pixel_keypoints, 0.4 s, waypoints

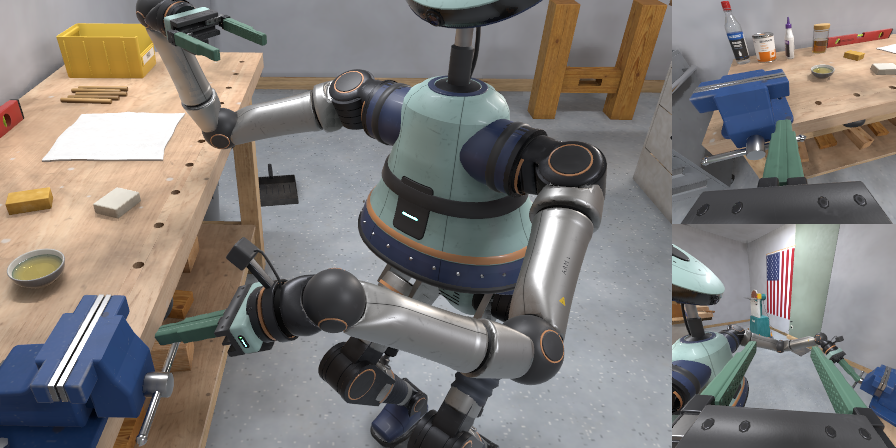R -154 -276 877, 72 44 -54, -70 44 -57, 80. L -206 136 697, -90 24 38, 20 -54 82, 0. Camera 1461, 0 -83 -55

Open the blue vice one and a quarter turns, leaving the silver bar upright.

R356204500 L419674555344688550337704551
